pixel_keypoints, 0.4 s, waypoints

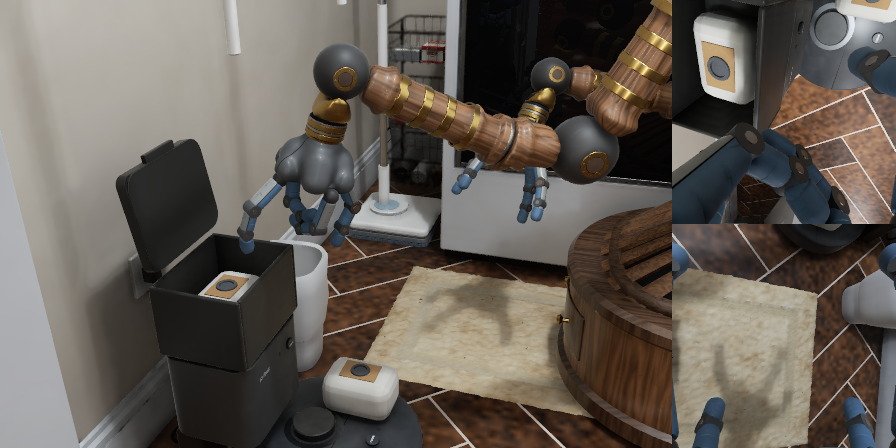R 336 -51 1530, -41 91 1, -59 -27 76, 195, tips 0 -110 179, 109 0 179, 0 109 179, -109 0 179. L -65 26 1167, -26 87 42, 81 -4 58, 148, tips 0 83 179, -26 0 110, 0 -85 179, 14 0 140. Camera 1013, -4 -90 -44

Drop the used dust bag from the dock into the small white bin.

R680385500698482500621445500 L402395511443480513357514521t500501500i500500503m500500500r505500492
